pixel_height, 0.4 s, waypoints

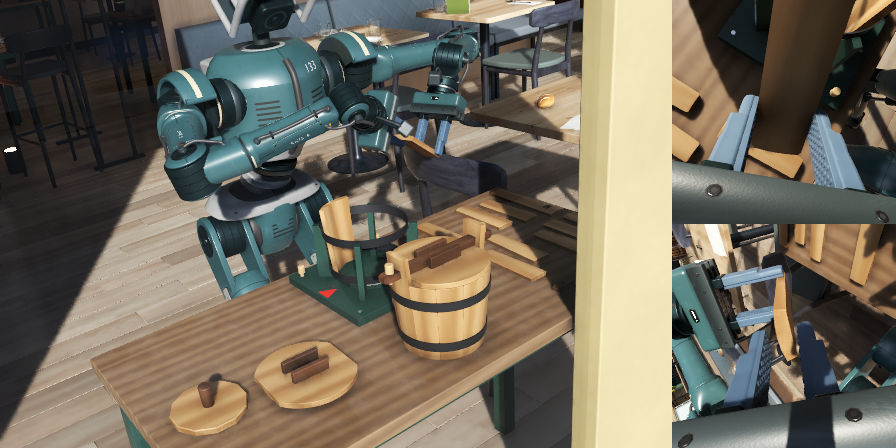R 81 458 1431, 46 55 70, -31 83 -46, 22. L 145 526 1528, -32 82 -47, -83 0 56, 39. Base. Camera 756, -4 41 91, 99 11 0

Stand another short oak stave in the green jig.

R405138284501500500478 L428147230500500500461 B500500500
